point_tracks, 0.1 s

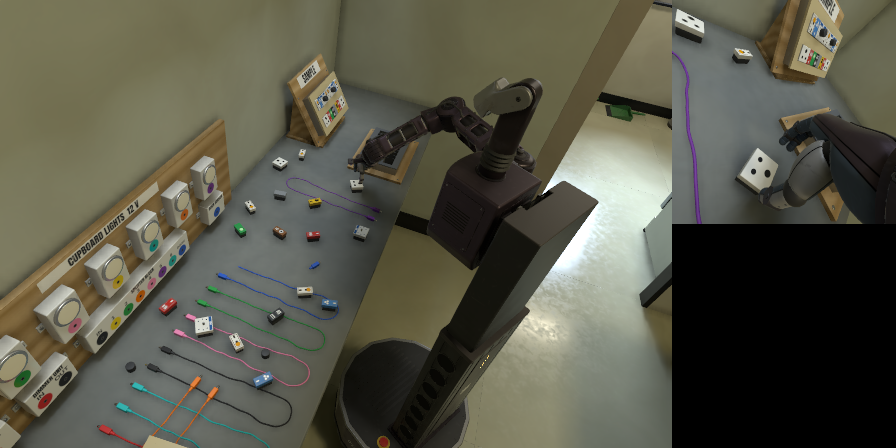R 86 -181 1568, -9 71 70, -15 -70 69, 56, tips 13 5 104, 20 73 105, 5 74 105, -8 34 56, -18 33 50. Base. Camera 1026, 10 -71 -70
0: (362.6, 147.1, 1.484)
1: (360.1, 180.6, 1.541)
2: (356.2, 167.8, 1.594)
3: (0.013, 0.005, 0.104)
4: (0.020, 0.073, 0.105)
5: (0.005, 0.074, 0.105)
6: (-0.008, 0.034, 0.056)
7: (-0.018, 0.033, 0.050)
base: (0.000, 0.000, 0.000)

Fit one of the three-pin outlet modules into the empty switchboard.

0: (361.8, 149.3, 1.492)
1: (359.3, 182.7, 1.549)
2: (355.2, 170.0, 1.602)
6: (-0.009, 0.034, 0.056)
7: (-0.018, 0.033, 0.051)
